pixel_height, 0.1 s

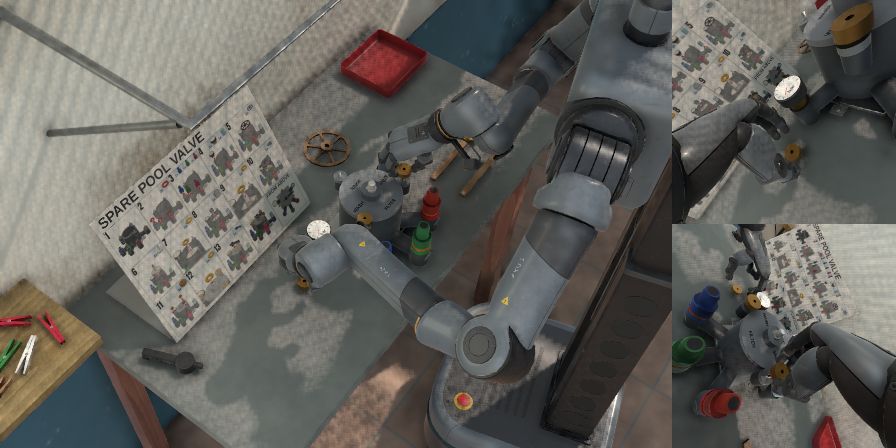R 141 1249 1059, -1 97 25, -100 0 -5, 22, tips 16 26 124, 25 65 125, 6 64 124, -14 43 56. L -54 1363 884, 0 100 0, 47 0 -88, 49, tips 17 -14 123, 27 -79 125, 6 -79 125, -13 -41 66. Camera 1407, 0 80 59, 100 0 0

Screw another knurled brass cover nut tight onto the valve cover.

R404167158498500501485t501514497i499491498m500495498r500500500 L304273044500500500501t500500500i500499500m500499499r500500499
